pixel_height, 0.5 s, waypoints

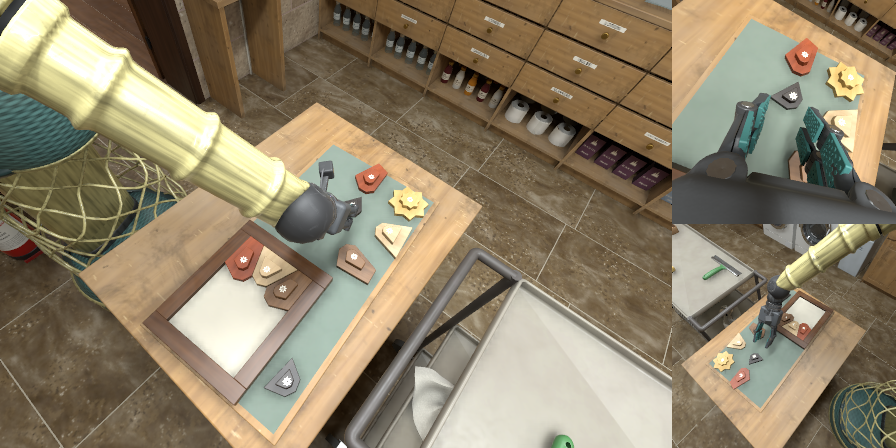R 45 582 389, 27 79 56, 90 0 -44, 47. Camera 676, 6 85 52, 100 -7 0

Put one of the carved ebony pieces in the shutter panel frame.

R353191076501477500500
